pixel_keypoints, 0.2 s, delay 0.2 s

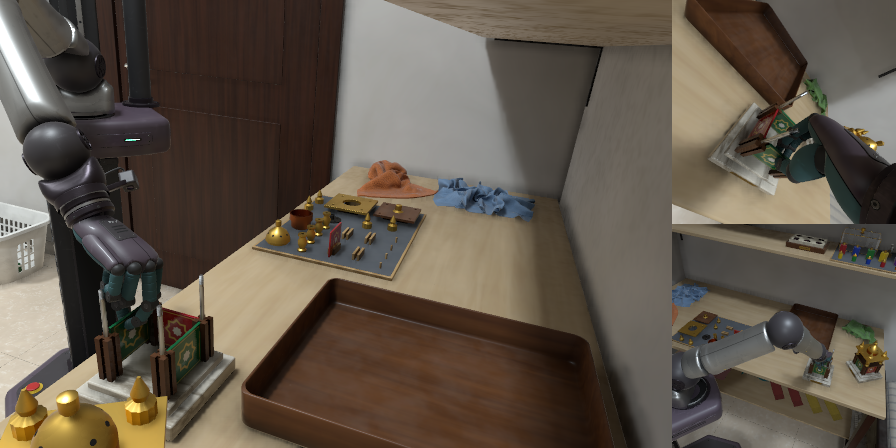R -274 124 640, -11 98 16, 94 15 -29, 0, tips 14 38 124, 24 53 125, 6 54 125, -11 43 56, -22 42 51. Camera 472, 8 -93 -37

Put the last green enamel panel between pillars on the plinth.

R299515506291644504301647507t500508497i499496499m501497498r500500500l501499501
